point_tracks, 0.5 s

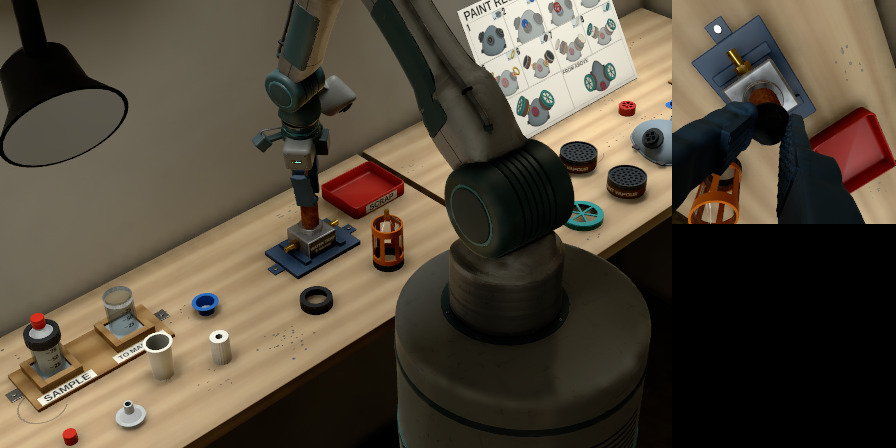R -47 -63 2008, 8 68 73, 15 -73 66, 22. Base. Camera 1279, -6 -80 -60
0: (301.9, 138.6, 1.921)
1: (306.6, 196.2, 1.994)
2: (310.5, 179.4, 2.022)
base: (0.000, 0.000, 0.000)

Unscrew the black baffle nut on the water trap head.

0: (305.6, 138.2, 1.920)
1: (309.1, 193.9, 1.997)
2: (300.8, 182.5, 2.017)
